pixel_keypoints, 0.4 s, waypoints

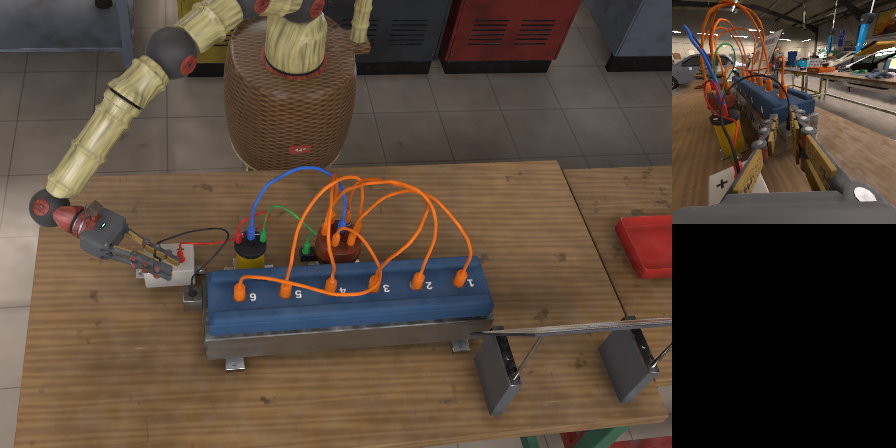R -350 83 1537, 90 42 -8, -37 69 -62, 19. Base. Camera 2262, 11 -61 -78

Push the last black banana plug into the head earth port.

R260441491320466511300505495 B500500500
